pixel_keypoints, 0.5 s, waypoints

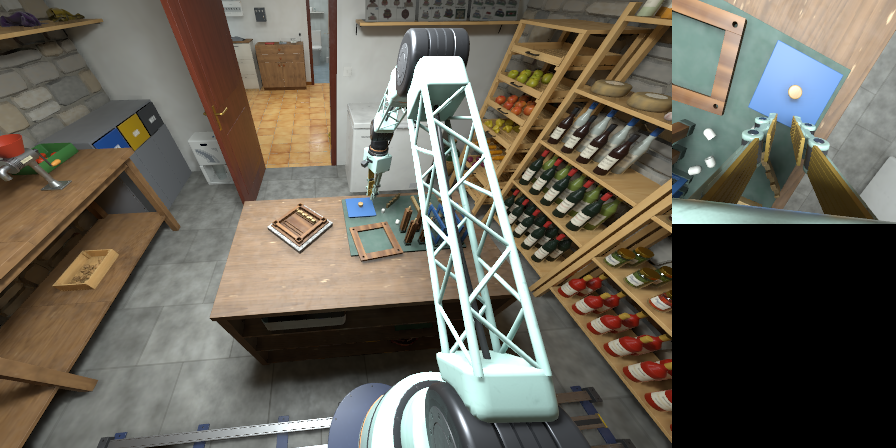R 190 -161 1188, 0 70 72, -41 -66 63, 26. Base. Head -5 47. Camera 1707, 0 -69 -73

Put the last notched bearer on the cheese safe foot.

R562423538562452540554448532 B500500500 E500500
